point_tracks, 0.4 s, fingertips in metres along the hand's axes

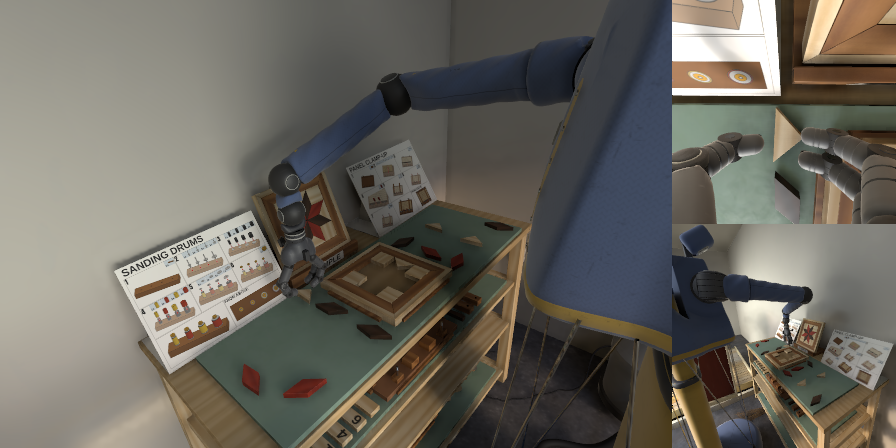R -101 199 1221, 9 88 46, 74 -37 56, 41, tips 0 -35 163, 15 29 159, -15 28 159. Camera 773, -10 -88 -46
0: (297.4, 254.5, 1.166)
1: (294.7, 291.9, 1.203)
2: (310.2, 282.8, 1.238)
3 thumb: (0.000, -0.035, 0.163)
4 index: (0.015, 0.029, 0.159)
5 middle: (-0.015, 0.028, 0.159)

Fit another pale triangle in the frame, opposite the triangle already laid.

0: (297.6, 257.0, 1.170)
1: (295.5, 293.9, 1.209)
2: (309.9, 285.4, 1.241)
3 thumb: (0.000, -0.031, 0.158)
4 index: (0.015, 0.029, 0.160)
5 middle: (-0.015, 0.029, 0.160)
